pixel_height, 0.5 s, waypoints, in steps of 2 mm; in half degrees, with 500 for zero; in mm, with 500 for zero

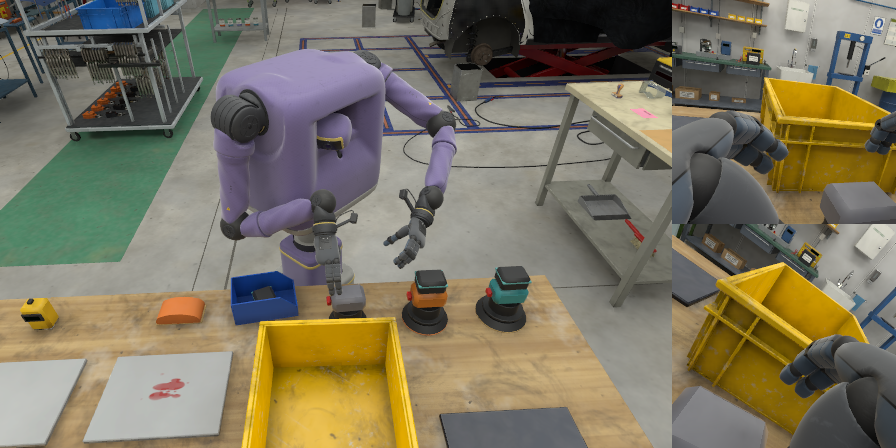R -11 784 793, 11 98 -18, -3 -17 -98, 83, tips 17 -11 104, 26 92 107, 7 92 107. L 147 764 871, -74 62 -27, -23 15 96, 83, tips 17 11 104, 26 -92 107, 7 -92 107. Camera 1828, -1 61 79, 100 1 0

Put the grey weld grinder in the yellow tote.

R342277524500488501500t500500500i500500500m500500500 L392251532t500501499i500499500m500500500
